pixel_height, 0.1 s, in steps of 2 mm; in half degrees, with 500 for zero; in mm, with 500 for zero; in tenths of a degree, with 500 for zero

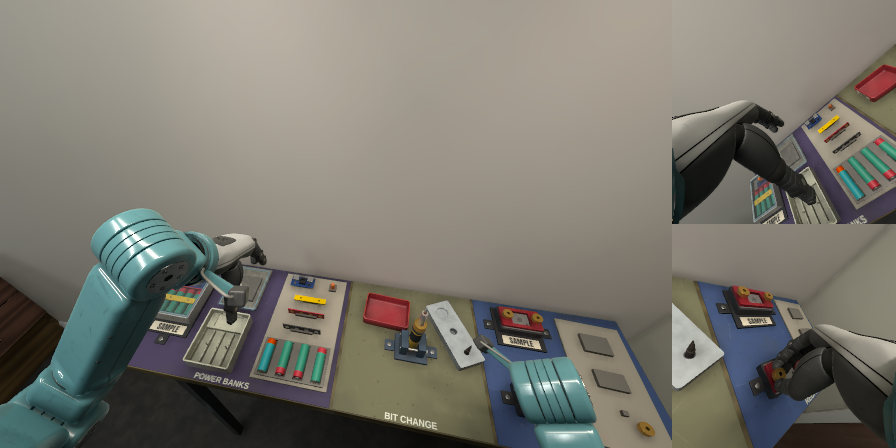R 345 571 164, 0 100 0, 93 0 36, 9, tips 8 35 123, 25 57 124, 8 62 125. L -152 409 282, 0 100 -1, -18 -1 -98, 96, tips 15 12 123, 21 -106 124, 4 -106 125. Base. Camera 1411, 0 69 73, 100 0 0

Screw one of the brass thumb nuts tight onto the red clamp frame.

R528393420500523500491t513526490i497491496m498485493 L246284501 B500500500
